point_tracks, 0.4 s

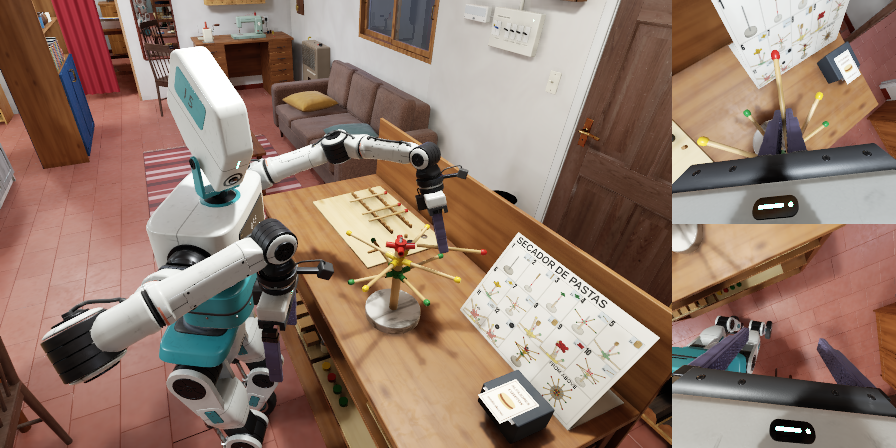R -104 243 816, -1 83 56, -10 56 -82, 128. L 293 64 1123, 25 92 30, -7 33 -94, 9. Base. Camera 949, 1 -83 -56
0: (278.9, 301.2, 0.749)
1: (290.3, 316.9, 0.877)
2: (274.6, 376.7, 0.755)
10: (434.0, 205.4, 1.086)
11: (442.8, 248.2, 1.109)
12: (441.0, 244.2, 1.136)
base: (0.000, 0.000, 0.000)

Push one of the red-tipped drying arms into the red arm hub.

0: (278.9, 301.3, 0.749)
1: (290.2, 316.9, 0.877)
2: (274.6, 376.8, 0.755)
10: (431.7, 205.8, 1.088)
11: (440.2, 247.9, 1.115)
12: (438.9, 245.1, 1.134)
